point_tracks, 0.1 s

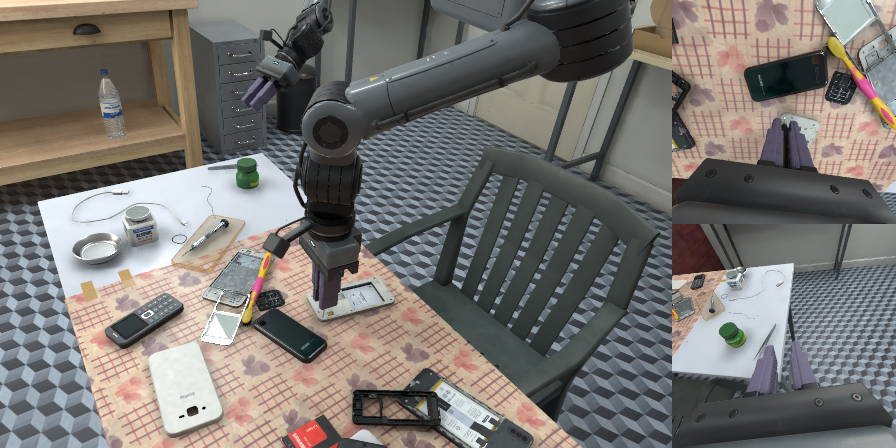R -200 -290 1229, -61 77 -17, -71 -43 56, 22. L -16 109 781, -5 83 56, -46 -52 72, 10. Base. Camera 579, 5 -83 -56
0: (282.7, 65.6, 1.249)
1: (256.7, 104.3, 1.217)
2: (245.9, 99.1, 1.240)
10: (328.0, 230.3, 0.713)
11: (320.0, 289.0, 0.791)
12: (328.8, 301.2, 0.770)
base: (0.000, 0.000, 0.000)

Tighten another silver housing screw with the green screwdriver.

0: (282.6, 65.7, 1.250)
1: (256.6, 104.4, 1.217)
2: (245.8, 99.2, 1.240)
10: (327.3, 230.3, 0.714)
11: (318.2, 292.3, 0.785)
12: (329.0, 297.7, 0.777)
